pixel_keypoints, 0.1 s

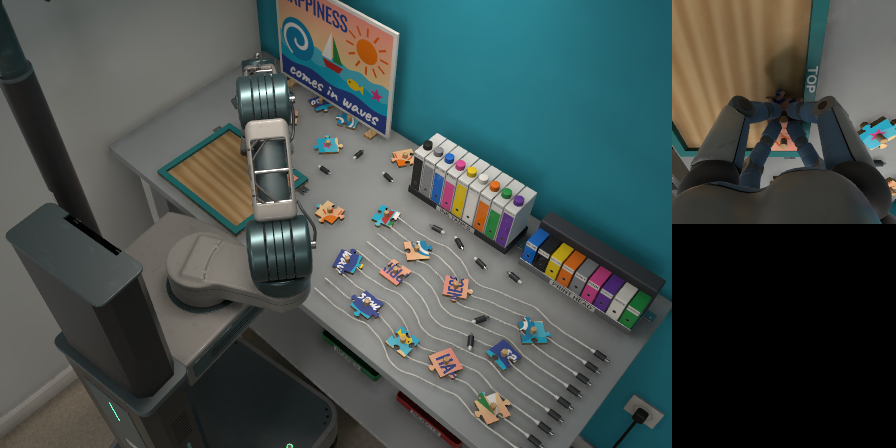R -167 -154 1717, 0 63 77, 100 -3 3, 18, tips 0 -18 157, 18 0 157, 0 18 157, -18 0 157. Base. Camera 1270, 1 -63 -77

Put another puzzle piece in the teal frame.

R430347492424402492443401492t500498500i502500500m500502500r498500500 B500500500
